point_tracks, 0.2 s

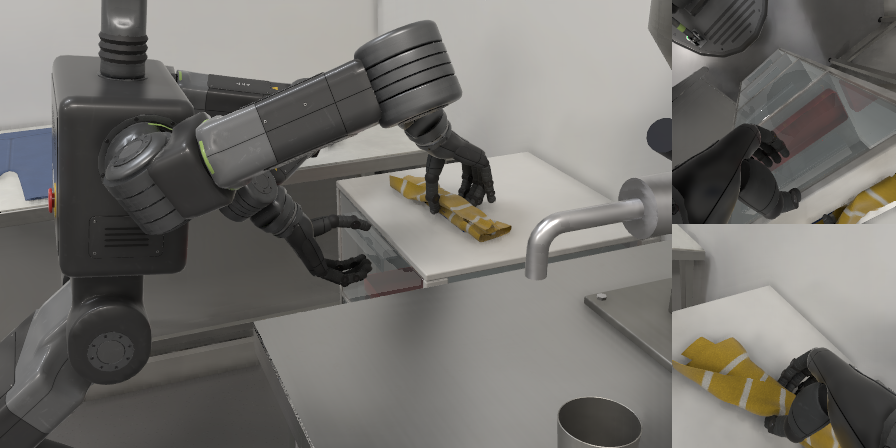R 189 -37 1329, 1 90 44, 87 -23 43, 35, tips 16 14 125, 21 65 125, 4 62 126, -13 59 122, -28 90 109. L 40 32 1311, 94 -6 33, 7 -92 -38, 44, tips 15 -17 124, 21 -76 125, 3 -76 126, -12 -76 121, -27 -79 109. Base. Camera 749, -3 -91 -41
0: (455.8, 129.6, 1.276)
1: (438.1, 203.7, 1.318)
2: (465.6, 196.5, 1.341)
3: (0.016, 0.014, 0.125)
4: (0.021, 0.065, 0.125)
5: (0.004, 0.062, 0.126)
6: (-0.013, 0.059, 0.122)
7: (-0.028, 0.090, 0.109)
10: (287.7, 248.5, 1.272)
11: (361.9, 224.5, 1.299)
12: (358.5, 261.3, 1.323)
13: (0.015, -0.017, 0.124)
14: (0.021, -0.076, 0.125)
15: (0.003, -0.076, 0.126)
16: (-0.012, -0.076, 0.121)
17: (-0.027, -0.079, 0.109)
base: (0.000, 0.000, 0.000)

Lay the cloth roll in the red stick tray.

0: (455.6, 131.0, 1.277)
1: (441.7, 203.9, 1.321)
2: (461.4, 198.8, 1.338)
3: (0.016, 0.030, 0.123)
4: (0.021, 0.060, 0.124)
5: (0.004, 0.054, 0.124)
6: (-0.012, 0.058, 0.121)
10: (290.4, 248.1, 1.273)
11: (364.5, 223.9, 1.300)
12: (361.1, 261.0, 1.325)
13: (0.015, -0.016, 0.124)
